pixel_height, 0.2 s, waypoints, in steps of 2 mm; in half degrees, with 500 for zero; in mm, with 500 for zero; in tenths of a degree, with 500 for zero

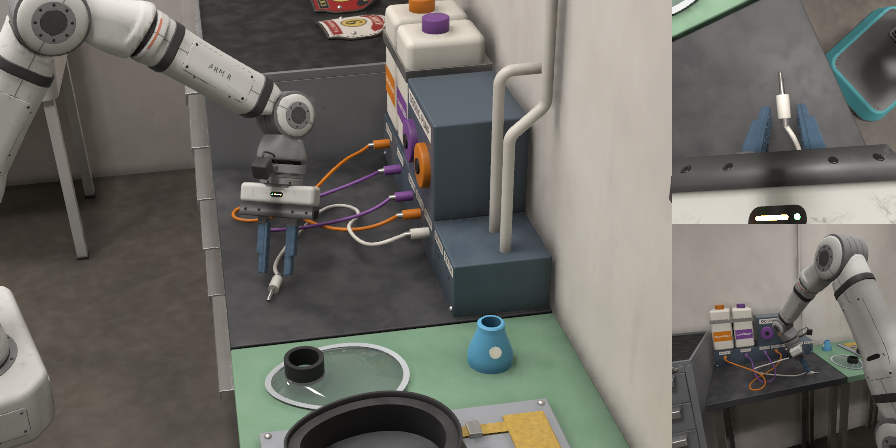R -124 845 1414, -10 89 -44, -98 -1 21, 28. Base. Camera 1677, -2 48 88, 100 4 0

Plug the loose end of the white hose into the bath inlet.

R275275409501500500500 B500500500
